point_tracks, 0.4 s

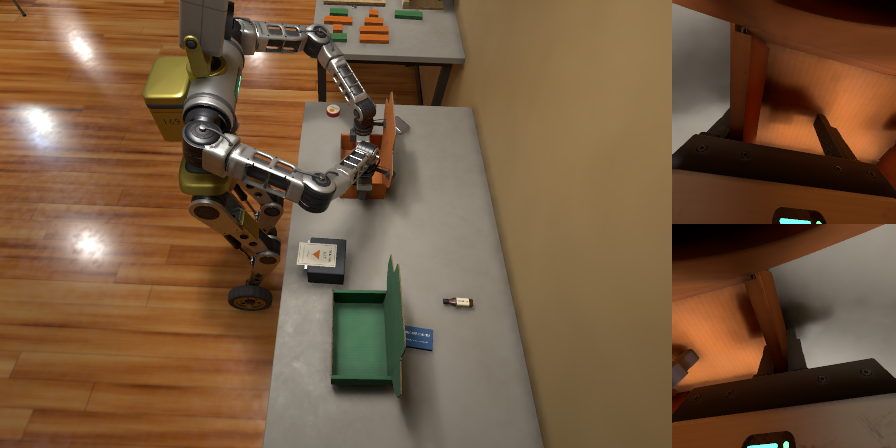R 91 -102 1370, -1 54 84, -2 84 -54, 10. L 94 -261 1479, -1 55 83, -2 83 -55, 89. Base. Camera 1117, 1 -54 -84
0: (363.6, 171.0, 1.269)
1: (361.1, 190.2, 1.378)
2: (361.3, 197.1, 1.361)
10: (362.0, 129.4, 1.378)
11: (360.3, 164.3, 1.449)
12: (359.8, 142.8, 1.509)
base: (0.000, 0.000, 0.000)

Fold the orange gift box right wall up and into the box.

0: (363.9, 170.3, 1.270)
1: (361.1, 188.0, 1.383)
2: (361.3, 197.7, 1.360)
10: (361.6, 132.4, 1.388)
11: (359.7, 166.4, 1.462)
12: (359.1, 144.2, 1.519)
